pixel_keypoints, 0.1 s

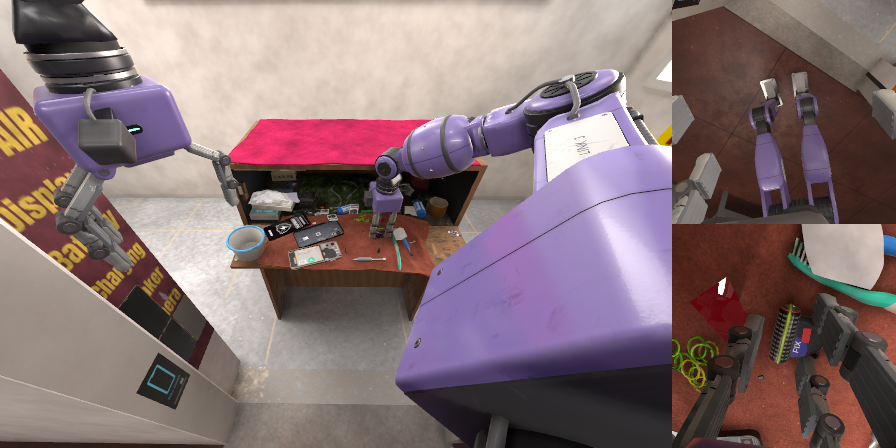R 147 13 782, 0 71 71, 11 70 -70, 34. L -206 1 309, 0 74 67, 71 -47 52, 128. Camera 1320, 0 -74 -67

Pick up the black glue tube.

R547464501541499491542509511 L295367500
